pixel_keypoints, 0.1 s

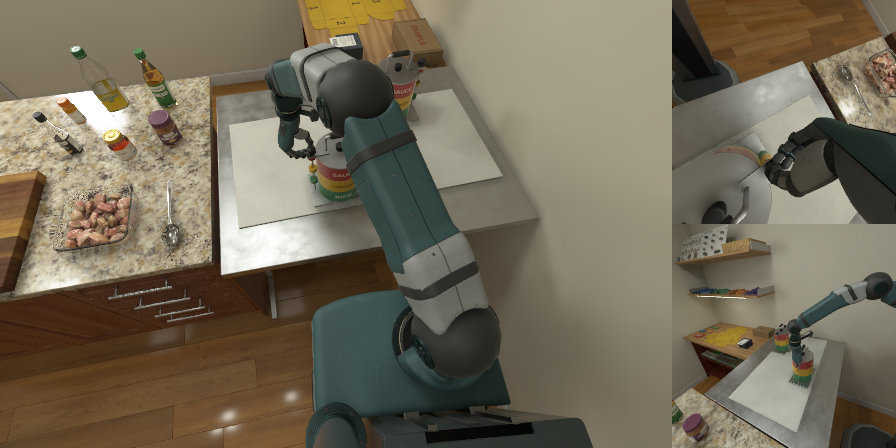R -80 -220 902, 52 11 84, -69 63 35, 9, tips 16 38 123, 23 61 125, 7 64 125. Base. Head -4 62. Camera 934, 0 -47 -88

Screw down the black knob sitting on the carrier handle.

R442348524474381503469386504t500501500i500499500m499497499 B500500500
